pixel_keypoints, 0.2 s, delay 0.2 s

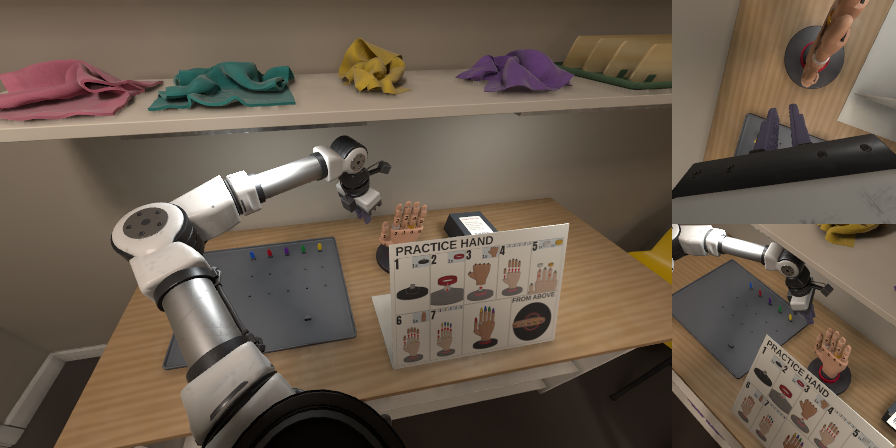R 80 -21 688, 24 56 79, 66 51 -56, 16. Base. Camera 629, 0 -74 -67

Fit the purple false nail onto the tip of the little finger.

R509462505504491514516494535 B500500500
